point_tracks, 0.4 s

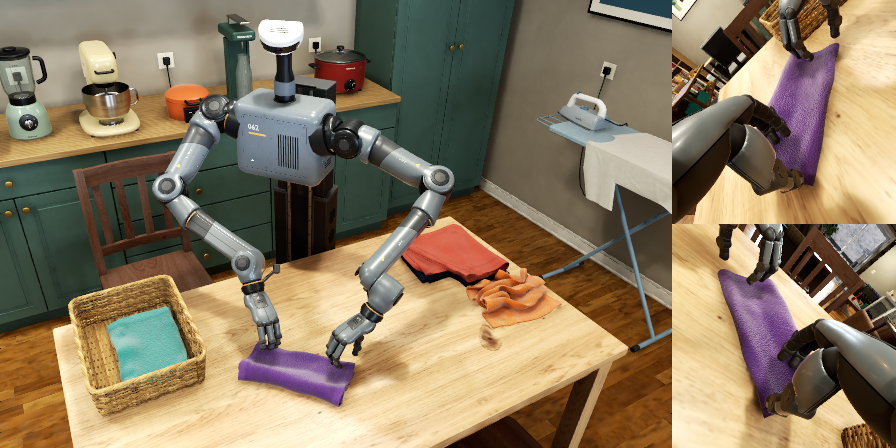R -191 320 1572, -4 89 46, 48 42 -77, 48, tips 16 14 124, 26 79 125, 6 80 124, -15 79 121. L 24 357 1528, -7 88 48, 88 -17 44, 49, tips 17 -14 124, 26 -79 125, 6 -80 124, -16 -80 121. Base. Camera 1915, 3 -85 -53
0: (266.4, 301.6, 1.516)
1: (262.7, 329.6, 1.598)
2: (272.0, 343.7, 1.546)
3: (0.016, 0.014, 0.124)
4: (0.026, 0.079, 0.125)
5: (0.006, 0.080, 0.124)
6: (-0.015, 0.079, 0.121)
10: (347.2, 318.7, 1.470)
11: (354.7, 350.1, 1.543)
12: (332.7, 357.0, 1.513)
13: (0.017, -0.014, 0.124)
14: (0.026, -0.079, 0.125)
15: (0.006, -0.080, 0.124)
16: (-0.016, -0.080, 0.121)
base: (0.000, 0.000, 0.000)

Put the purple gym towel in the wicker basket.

0: (267.0, 302.1, 1.521)
1: (265.9, 330.0, 1.604)
2: (269.0, 345.1, 1.544)
3: (0.016, 0.015, 0.124)
4: (0.027, 0.079, 0.125)
5: (0.006, 0.079, 0.124)
6: (-0.016, 0.079, 0.121)
10: (346.5, 318.9, 1.473)
11: (351.8, 349.4, 1.549)
12: (333.7, 359.7, 1.506)
13: (0.017, -0.015, 0.124)
14: (0.027, -0.079, 0.125)
15: (0.006, -0.079, 0.124)
16: (-0.016, -0.079, 0.121)
